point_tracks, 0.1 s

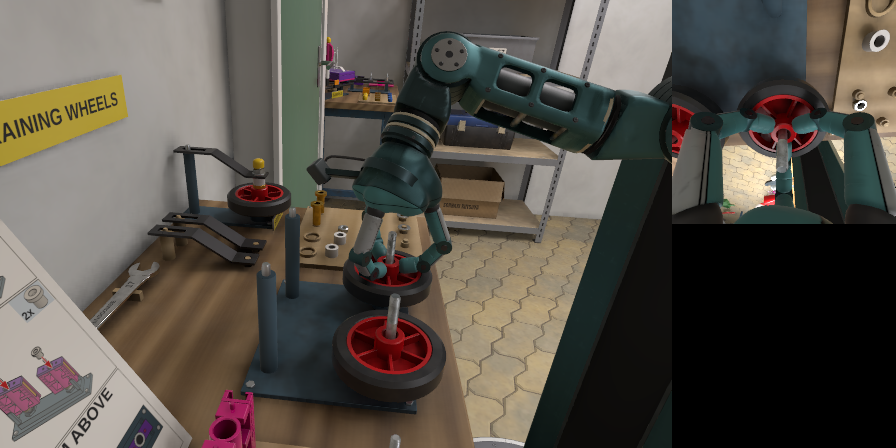R 64 58 538, -5 90 43, 64 -31 70, 22, tips 0 -20 135, 17 10 136, -17 10 136. Base. Camera 329, 4 -90 -43
0: (397.3, 178.0, 0.486)
1: (377.1, 276.2, 0.523)
2: (396.1, 263.1, 0.553)
3: (0.000, -0.020, 0.135)
4: (0.017, 0.010, 0.136)
5: (-0.017, 0.010, 0.136)
base: (0.000, 0.000, 0.000)

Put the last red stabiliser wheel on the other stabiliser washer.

0: (398.0, 180.0, 0.487)
1: (381.0, 275.6, 0.529)
2: (393.5, 267.0, 0.549)
3: (0.000, -0.015, 0.132)
4: (0.007, 0.007, 0.130)
5: (-0.007, 0.007, 0.130)
